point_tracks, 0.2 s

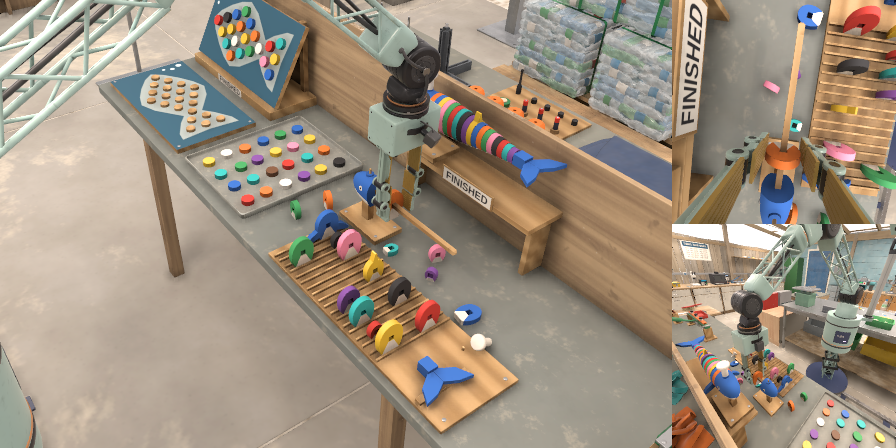R 128 -44 1510, -2 76 65, -81 36 -46, 53. Base. Camera 1027, 0 -77 -63
0: (399.5, 156.5, 1.432)
1: (407.9, 196.7, 1.527)
2: (381.5, 208.7, 1.493)
base: (0.000, 0.000, 0.000)

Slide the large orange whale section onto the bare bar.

0: (388.5, 148.4, 1.453)
1: (395.2, 189.3, 1.546)
2: (373.1, 199.1, 1.517)
